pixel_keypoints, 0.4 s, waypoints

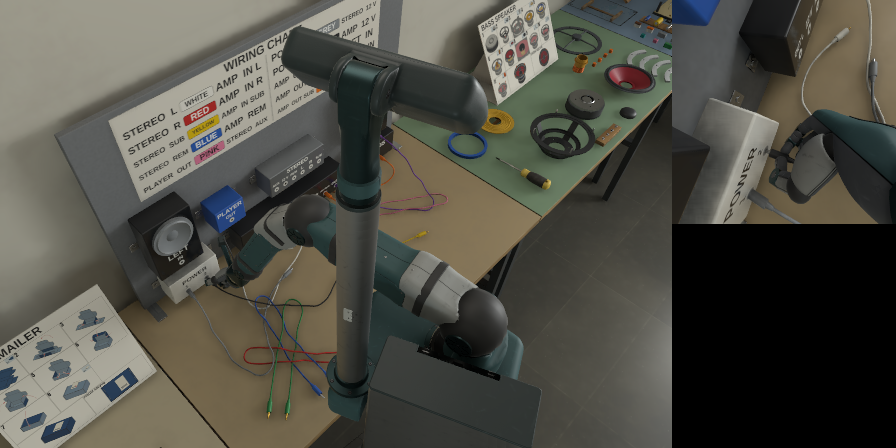R -342 166 1529, -85 36 38, 43 7 90, 0, tips 19 35 106, 18 57 108, 7 45 63. Base. Camera 1326, 0 -64 -77

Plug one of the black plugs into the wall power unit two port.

R406565500370586502374586497t502519488i505481485m500500501 B500500500
